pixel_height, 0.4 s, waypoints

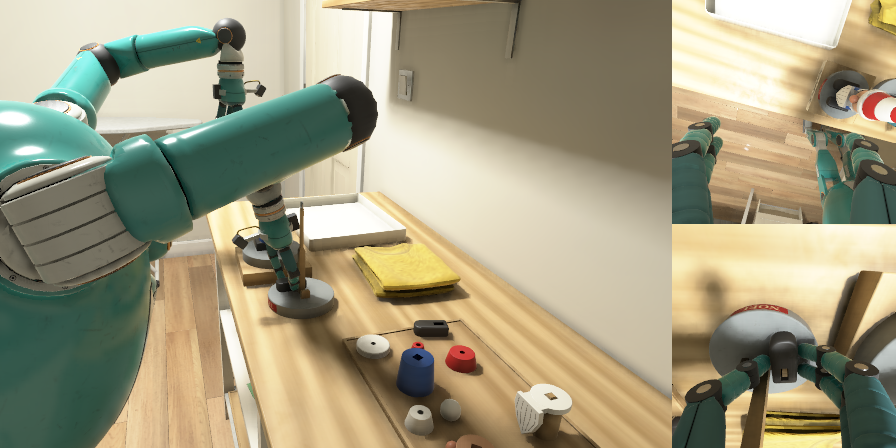R -78 456 882, 23 97 11, -40 -1 92, 27, tips 0 -23 145, 12 22 146, -12 21 146. L -232 237 1146, 0 100 0, 52 0 -86, 126, tips 0 75 145, 12 -74 147, -12 -74 147. Base. Camera 499, 1 35 93, 100 -3 0

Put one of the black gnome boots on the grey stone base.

R288272057500500500503t500499500i500501500m500502500 L233141262
